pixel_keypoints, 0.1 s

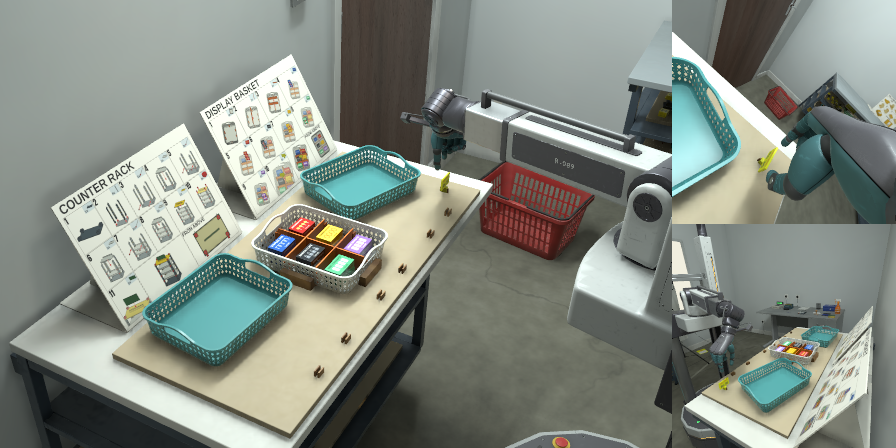R 269 -164 2054, -1 82 57, 41 -51 76, 22, tips 15 19 122, 15 76 123, 6 36 86, -8 31 78, -18 32 70. Base. Camera 1139, 1 -83 -56

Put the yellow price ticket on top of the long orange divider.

R612338508605404510610396506t500500500i500501500m500500500r500500499l500500500 B500500500
